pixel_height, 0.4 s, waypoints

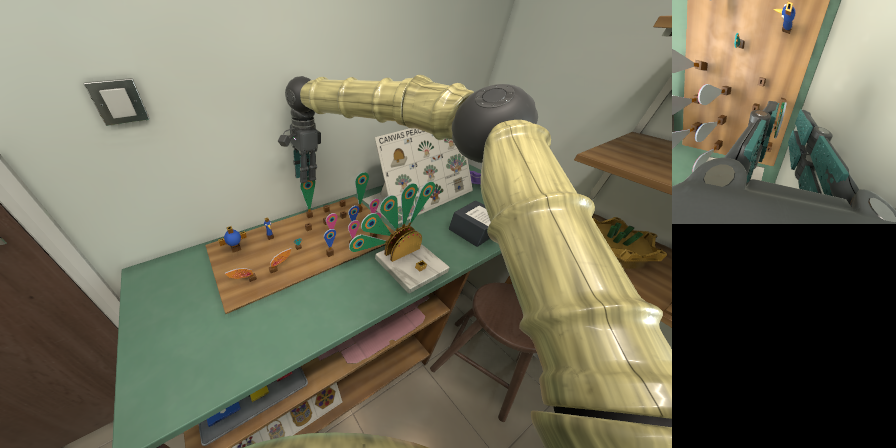R -97 415 768, -3 100 -2, -50 0 87, 26. Base. Head 0 39. Camera 596, 0 63 78, 100 0 0

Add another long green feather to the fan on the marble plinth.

R305178160500500500500 B500500500
